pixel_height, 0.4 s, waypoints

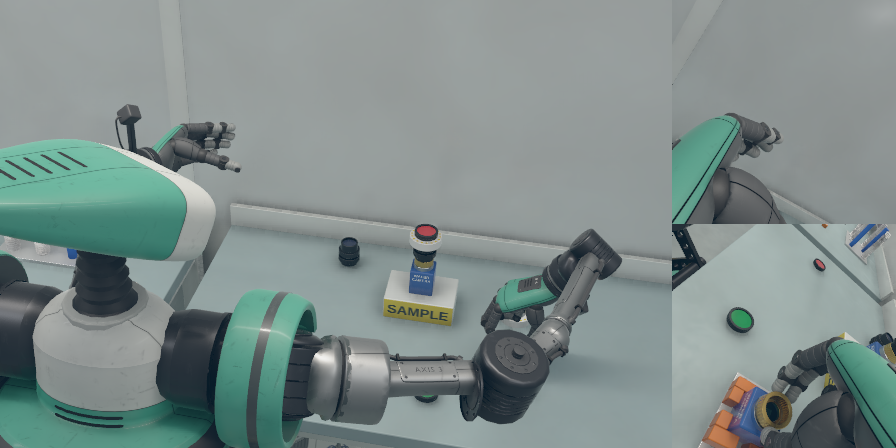R 307 1044 1168, 0 100 1, -97 0 25, 30, tips 15 24 124, 24 70 125, 6 69 125, -10 40 66, -21 39 60. L -160 752 1303, 96 20 17, 18 1 -98, 96, tips 15 12 123, 21 -106 124, 4 -106 125, -13 -107 122, -28 -104 102. Base. Camera 1126, 1 57 82, 100 -1 0

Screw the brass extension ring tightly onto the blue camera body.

R511343082499549499481t502520495i499489497m500489496r500500497l501500497 L229147374500500500500 B500500500
